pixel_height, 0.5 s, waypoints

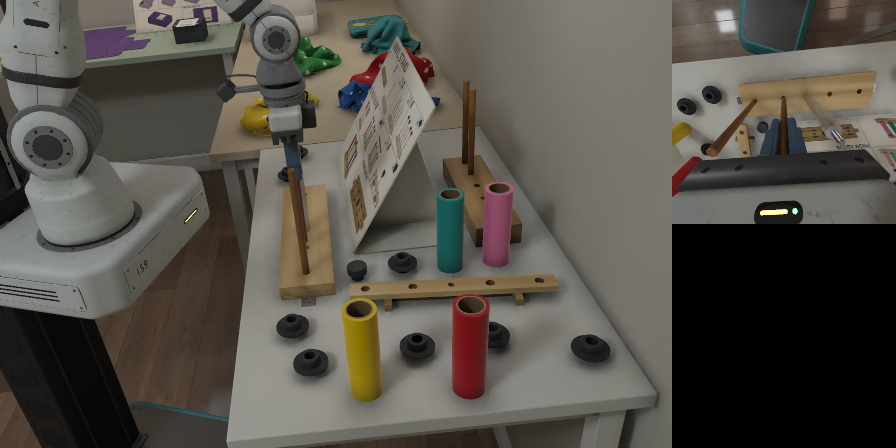R -109 445 895, 0 100 0, -5 0 100, 11. Camera 623, -5 53 85, 100 9 0

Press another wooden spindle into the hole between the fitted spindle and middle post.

R295178164500500500489
